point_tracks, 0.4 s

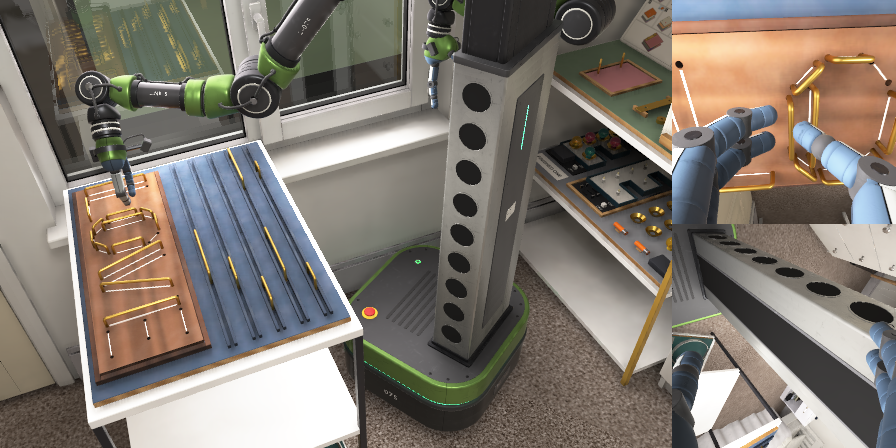R 307 -337 1622, 38 93 0, 69 -28 -67, 126, tips 0 -75 146, 12 74 147, -12 74 147. L -472 -65 1439, 6 78 63, 24 60 -76, 13, tips 0 16 145, 12 -14 146, -12 -14 146. Base. Camera 1754, -5 -75 -67
0: (438.6, 46.2, 1.621)
1: (433.6, 101.7, 1.671)
2: (480.6, 77.7, 1.572)
3: (0.000, -0.075, 0.146)
4: (0.012, 0.074, 0.147)
5: (-0.012, 0.074, 0.147)
10: (110.0, 149.0, 1.363)
11: (125.1, 198.4, 1.426)
12: (125.3, 190.2, 1.451)
13: (0.000, 0.016, 0.145)
14: (0.012, -0.014, 0.146)
15: (-0.012, -0.014, 0.146)
base: (0.000, 0.000, 0.000)

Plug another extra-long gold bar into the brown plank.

0: (438.7, 46.2, 1.621)
1: (433.7, 101.8, 1.671)
2: (480.7, 77.8, 1.573)
10: (164.6, 132.0, 1.399)
11: (175.4, 177.4, 1.477)
12: (185.8, 165.7, 1.500)
13: (0.000, 0.019, 0.146)
14: (0.012, -0.019, 0.146)
15: (-0.012, -0.019, 0.147)
